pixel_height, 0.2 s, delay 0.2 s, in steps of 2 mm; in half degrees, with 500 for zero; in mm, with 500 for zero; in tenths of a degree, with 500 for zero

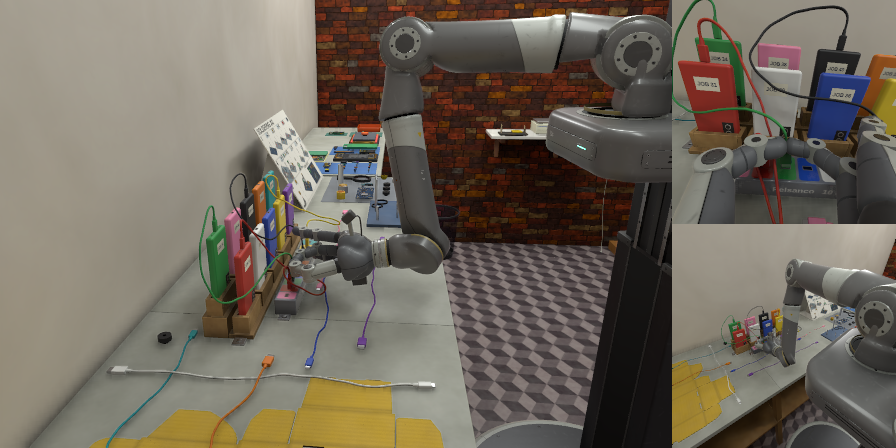R -99 457 1010, -98 15 12, 11 -3 99, 0, tips 0 -8 159, 30 107 171, 0 11 161, -30 126 156. Base. Camera 1338, 0 34 94, 100 1 0

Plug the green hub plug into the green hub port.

R291265436t500511492i500506495m500489495r500500500 B500500500
